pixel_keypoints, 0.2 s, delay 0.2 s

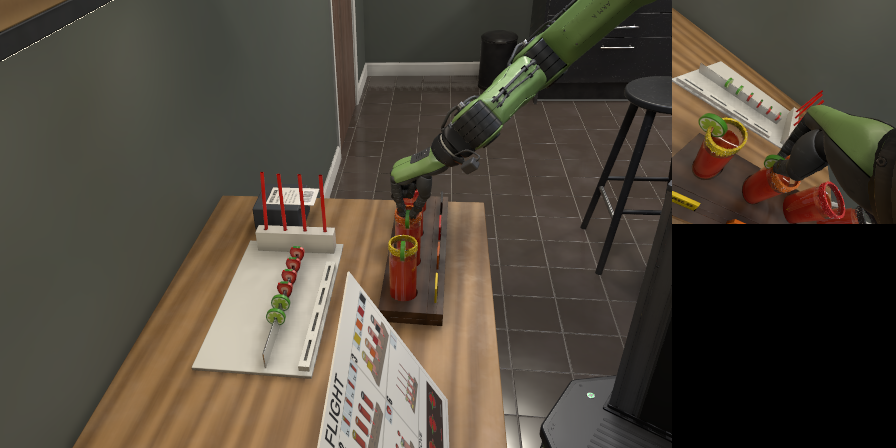R 140 -25 1190, -1 79 61, -98 -14 17, 0, tips 16 36 125, 16 54 126, 7 44 66, -10 42 58. Base. Camera 1644, -6 -84 -55

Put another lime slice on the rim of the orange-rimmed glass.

R575401500576480500564478500t500495500i499505500m500500500r500500500 B500500500
